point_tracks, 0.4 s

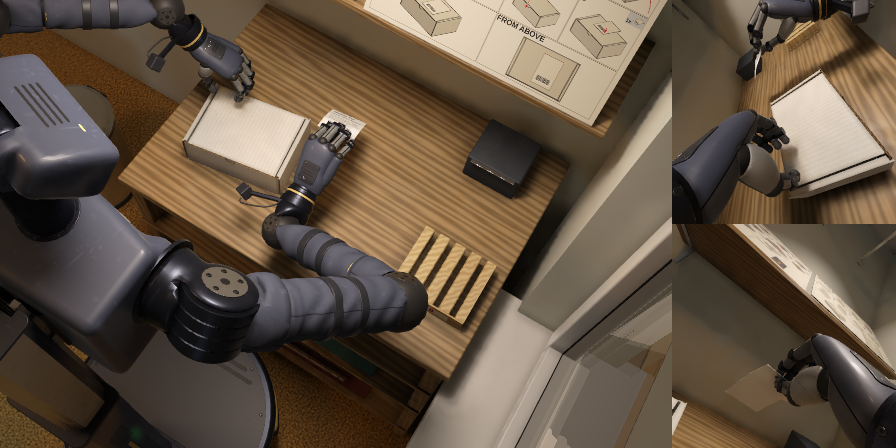R -3 -176 1483, 47 -56 68, 19 -69 -70, 0, tips 15 43 123, 21 54 125, 4 54 125, -12 51 120, -27 52 109. L -226 -272 1572, -3 42 91, -95 -28 9, 40, tips 15 -19 124, 21 -74 125, 4 -74 125, -12 -75 122, -28 -77 109. Base. Camera 2228, 3 -41 -91
0: (302.6, 163.4, 1.401)
1: (332.4, 135.7, 1.490)
2: (334.3, 127.7, 1.476)
3: (0.015, 0.043, 0.123)
4: (0.021, 0.054, 0.125)
5: (0.004, 0.054, 0.125)
6: (-0.012, 0.051, 0.120)
7: (-0.027, 0.052, 0.109)
10: (218.4, 54.2, 1.463)
11: (210.8, 86.4, 1.575)
12: (238.3, 94.2, 1.569)
13: (0.015, -0.019, 0.124)
14: (0.021, -0.074, 0.125)
15: (0.004, -0.074, 0.125)
16: (-0.012, -0.075, 0.122)
17: (-0.028, -0.077, 0.109)
base: (0.000, 0.000, 0.000)

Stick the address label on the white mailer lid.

0: (253.6, 154.9, 1.403)
1: (284.5, 126.7, 1.493)
2: (285.9, 118.6, 1.479)
3: (0.015, 0.051, 0.120)
4: (0.021, 0.048, 0.122)
5: (0.004, 0.051, 0.123)
10: (218.5, 54.1, 1.462)
11: (211.0, 86.4, 1.574)
12: (238.3, 94.1, 1.569)
16: (-0.012, -0.076, 0.122)
